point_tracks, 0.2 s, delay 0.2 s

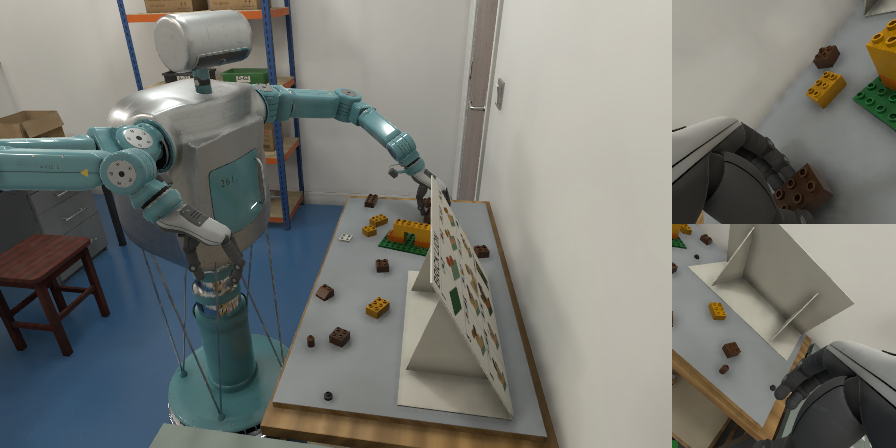R -210 89 778, 3 89 46, 98 6 -18, 43, tips 15 18 125, 21 76 125, 4 76 125. L 292 -35 1364, 4 88 47, -93 -14 34, 30, tips 15 -23 124, 21 -68 125, 4 -68 126. Base. Camera 659, -4 -88 -47
0: (203.2, 212.1, 0.723)
1: (198.0, 272.3, 0.784)
2: (231.9, 275.1, 0.772)
3: (0.015, 0.018, 0.125)
4: (0.021, 0.076, 0.125)
5: (0.004, 0.076, 0.125)
10: (433.0, 175.1, 1.307)
11: (422.3, 210.5, 1.372)
12: (438.5, 212.7, 1.355)
13: (0.015, -0.023, 0.124)
14: (0.021, -0.068, 0.125)
15: (0.004, -0.068, 0.126)
base: (0.000, 0.000, 0.000)

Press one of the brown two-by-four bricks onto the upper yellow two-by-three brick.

0: (203.0, 212.1, 0.722)
1: (197.9, 272.3, 0.784)
2: (231.8, 275.0, 0.772)
5: (0.004, 0.077, 0.125)
10: (422.2, 164.7, 1.243)
11: (414.7, 202.7, 1.305)
12: (425.4, 204.2, 1.293)
13: (0.018, -0.047, 0.118)
14: (0.021, -0.055, 0.122)
15: (0.005, -0.061, 0.123)
